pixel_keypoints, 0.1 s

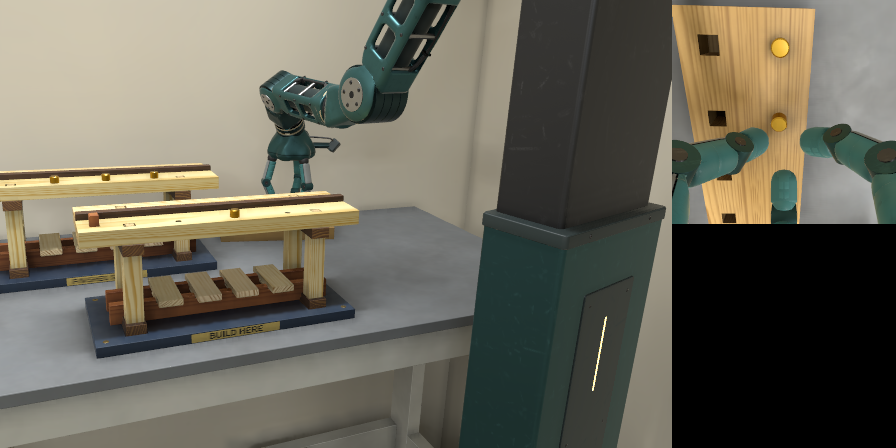R -97 -48 1358, -5 96 27, -27 25 -93, 26, tips 0 -21 153, 19 11 152, -18 11 152. Base. Camera 425, 5 -96 -28

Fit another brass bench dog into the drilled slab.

R457384504459463504451470505i499500500m500500500 B500500500
